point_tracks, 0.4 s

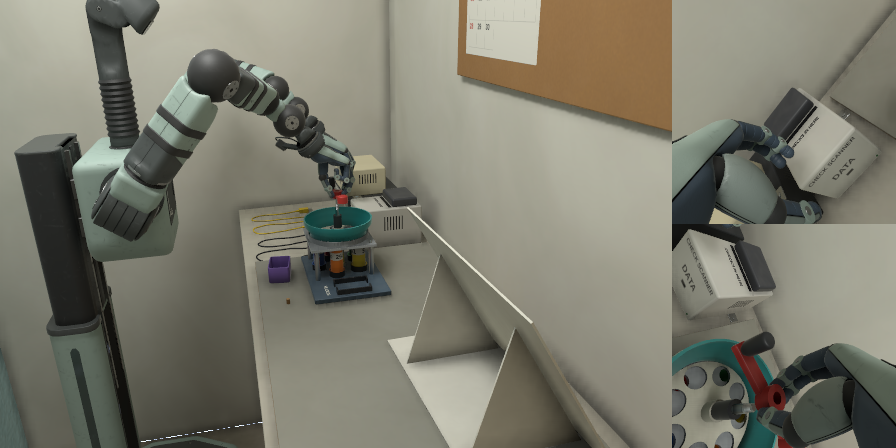R 3 -73 1362, 13 97 20, 90 -19 38, 14, tips 14 27 103, 18 55 105, 5 51 104, -9 36 47. L 3 -131 1573, 5 93 35, -98 11 -14, 45, tips 12 -10 105, 20 -68 105, 6 -68 105, -9 -34 55. Base. Camera 620, -5 -94 -35
0: (329.8, 139.5, 1.339)
1: (329.7, 192.8, 1.356)
2: (342.9, 190.3, 1.369)
3: (0.014, 0.027, 0.103)
4: (0.018, 0.055, 0.105)
5: (0.005, 0.051, 0.104)
6: (-0.009, 0.036, 0.047)
10: (333.6, 129.0, 1.530)
11: (324.1, 174.8, 1.568)
12: (348.0, 172.4, 1.577)
13: (0.012, -0.010, 0.105)
14: (0.020, -0.068, 0.105)
15: (0.006, -0.068, 0.105)
16: (-0.009, -0.034, 0.055)
base: (0.000, 0.000, 0.000)

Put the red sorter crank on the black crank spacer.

0: (327.6, 144.8, 1.331)
1: (331.4, 197.3, 1.357)
2: (339.2, 195.5, 1.364)
3: (0.016, 0.054, 0.090)
4: (0.018, 0.037, 0.099)
5: (0.005, 0.039, 0.098)
6: (-0.009, 0.035, 0.048)
10: (333.7, 129.0, 1.530)
11: (324.1, 174.8, 1.568)
12: (348.1, 172.4, 1.577)
13: (0.012, -0.011, 0.105)
